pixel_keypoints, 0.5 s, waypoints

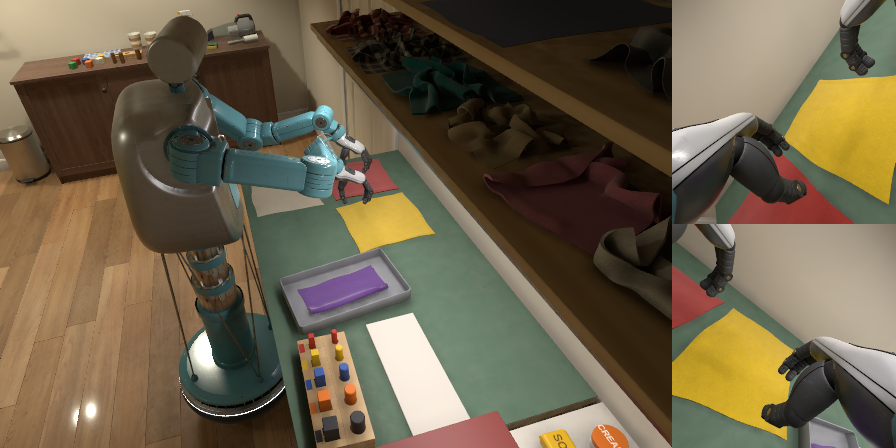R 62 -82 1592, 6 80 60, 100 -9 2, 49, tips 15 15 124, 21 79 125, 4 79 125. L 69 -198 1743, 6 80 60, -99 -1 11, 50, tips 15 -14 124, 21 -79 126, 4 -80 125. Base. Camera 1033, -6 -80 -60

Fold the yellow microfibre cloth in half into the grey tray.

R553433479545483476561476485t500500500i500500500m500500500 L529388488518435482539429495t500500500i500500500m500500500 B500500500
